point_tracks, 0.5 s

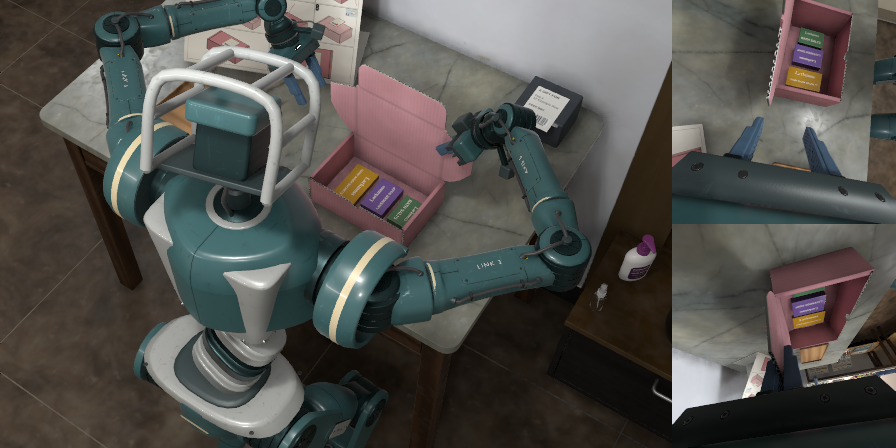R 216 -152 1809, -50 15 85, -59 66 -46, 2. L -54 -281 1908, 38 74 56, -60 66 -46, 55. Base. Camera 1569, -1 -58 -82
0: (482.2, 132.6, 1.706)
1: (446.6, 143.1, 1.814)
2: (440.5, 150.0, 1.803)
10: (285.9, 40.4, 1.841)
11: (298.4, 99.6, 1.891)
12: (320.2, 78.5, 1.925)
base: (0.000, 0.000, 0.000)

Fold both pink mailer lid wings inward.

0: (482.6, 132.7, 1.706)
1: (446.7, 143.4, 1.813)
2: (441.3, 149.6, 1.804)
10: (317.8, 23.8, 1.864)
11: (331.4, 82.7, 1.910)
12: (352.3, 62.0, 1.945)
